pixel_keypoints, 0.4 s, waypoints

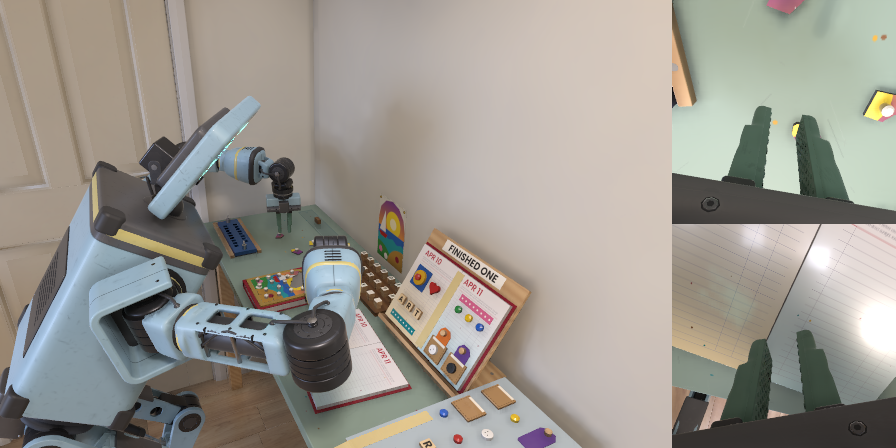R -13 247 1093, -1 90 43, 83 24 -50, 21. L -175 16 1609, 0 91 42, 99 -7 15, 21. Base. Camera 769, 1 -91 -42

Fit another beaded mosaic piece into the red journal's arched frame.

R494592500 L441449545449496545438497543
